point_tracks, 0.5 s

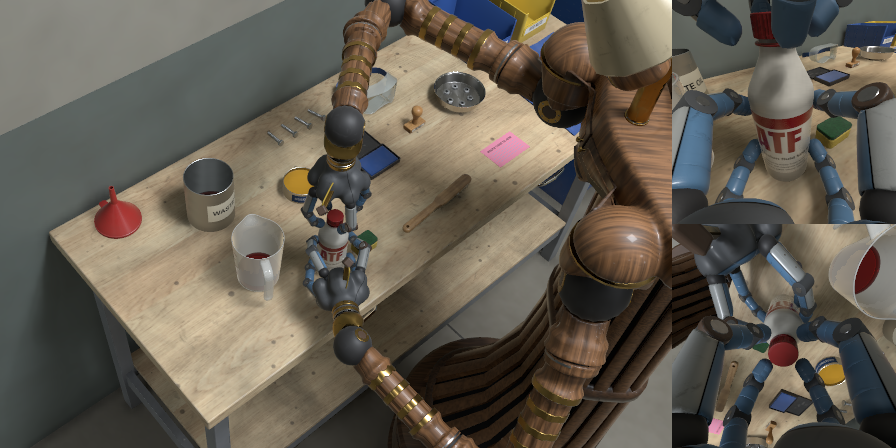R -2 -18 1831, -7 61 79, -43 -73 53, 50, tips 0 -35 179, 35 0 179, 0 35 179, -36 0 179. L -7 61 1916, -15 -69 71, 77 -53 -36, 84, tips 0 53 178, 50 -10 177, 5 -50 178, -51 7 178. Camera 1624, 7 -62 -78
0: (337.9, 179.7, 1.737)
1: (340.9, 226.5, 1.812)
2: (327.3, 203.7, 1.850)
3: (0.000, -0.035, 0.179)
4: (0.035, 0.000, 0.179)
5: (0.000, 0.035, 0.179)
6: (-0.036, 0.000, 0.179)
10: (339.9, 287.2, 1.831)
11: (349.2, 237.3, 1.897)
12: (315.4, 260.4, 1.934)
13: (0.000, 0.053, 0.178)
14: (0.050, -0.010, 0.177)
15: (0.005, -0.050, 0.178)
16: (-0.051, 0.007, 0.178)

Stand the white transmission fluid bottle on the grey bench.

0: (340.0, 159.9, 1.688)
1: (346.1, 213.8, 1.755)
2: (326.1, 181.0, 1.809)
3: (0.000, -0.050, 0.179)
4: (0.049, 0.000, 0.179)
5: (0.000, 0.049, 0.179)
6: (-0.050, 0.000, 0.179)
10: (339.9, 287.3, 1.831)
11: (350.3, 236.6, 1.896)
12: (314.3, 261.2, 1.936)
13: (0.000, 0.056, 0.178)
14: (0.054, -0.010, 0.178)
15: (0.005, -0.054, 0.178)
16: (-0.055, 0.006, 0.178)
